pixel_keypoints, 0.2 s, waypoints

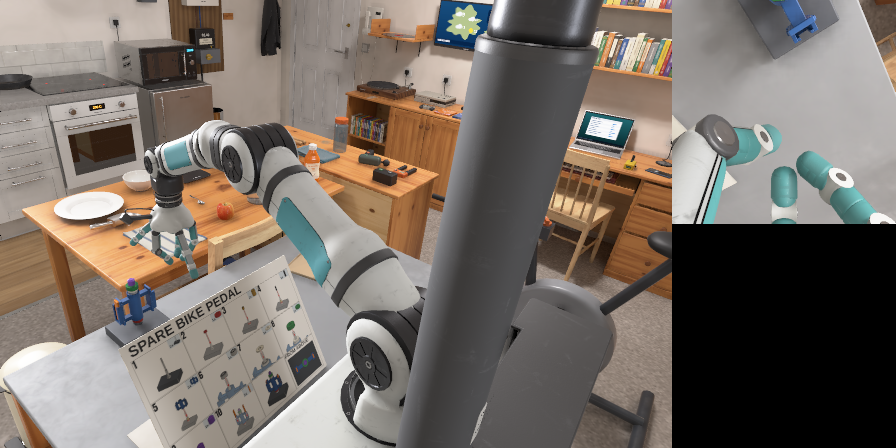R -401 81 1149, -7 88 47, 56 -36 75, 17, tips 0 -17 147, 112 -37 129, 10 13 146, -10 13 146, -113 -36 130. Base. Camera 1721, 7 -88 -47

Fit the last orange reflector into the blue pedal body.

R358482527356549526367540526i500500500m500500500r500500500l500500500 B500500500
